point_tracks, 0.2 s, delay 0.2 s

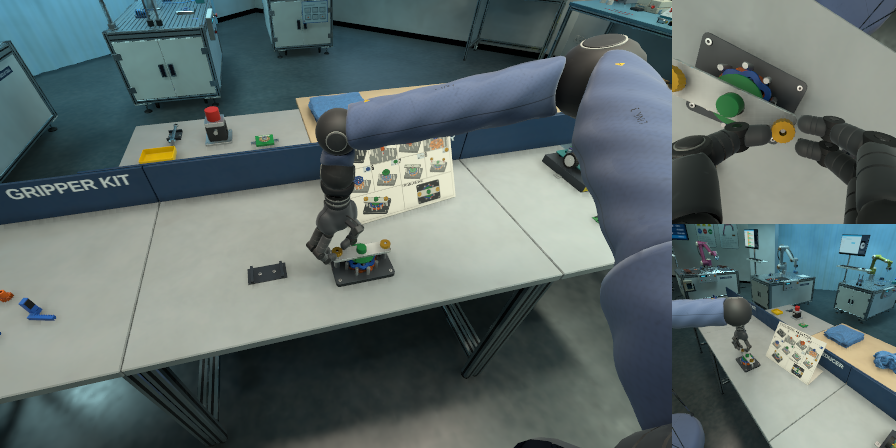R 3 75 886, 0 71 70, -81 41 -42, 27, tips 0 -25 159, 15 24 161, -15 24 161. Base. Head -13 44. Camera 753, 0 -71 -70
0: (336.3, 218.8, 0.802)
1: (342.9, 246.5, 0.896)
2: (329.0, 254.2, 0.876)
3: (0.000, -0.025, 0.159)
4: (0.015, 0.024, 0.161)
5: (-0.015, 0.024, 0.161)
base: (0.000, 0.000, 0.000)
head: (-0.228, 0.769)

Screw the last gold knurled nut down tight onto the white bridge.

0: (336.0, 218.9, 0.801)
1: (337.3, 243.9, 0.902)
2: (334.6, 256.9, 0.869)
4: (0.015, 0.025, 0.161)
